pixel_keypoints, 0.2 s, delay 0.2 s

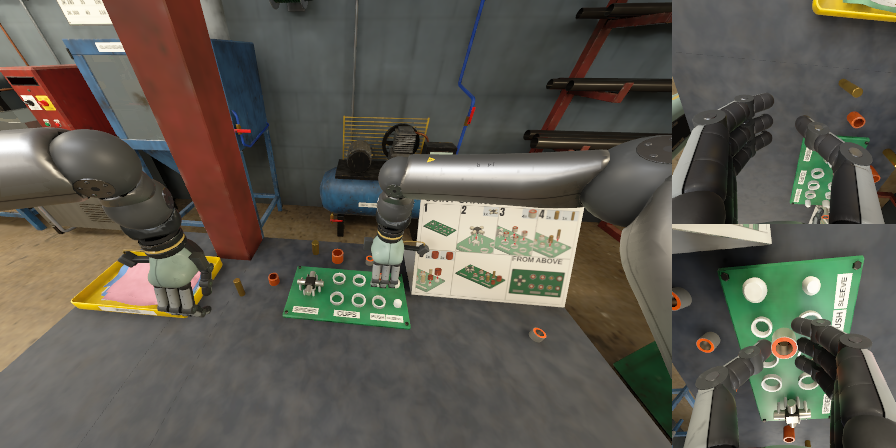R 126 144 618, 0 80 61, -10 60 -79, 24, tips 0 -21 145, 23 16 146, 0 20 147, -23 18 146. L -283 154 466, 0 79 61, 9 -61 79, 23, tips 0 21 145, 23 -19 146, 0 -19 146, -23 -19 146. Base. Head 6 37. Camera 561, 0 -79 -61

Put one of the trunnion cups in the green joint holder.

R529520557526561541526573562t500505499i500500500m500495499r500498500 L339549500371594505357625494t500500500i500501500m500500500r500500500 B500500500
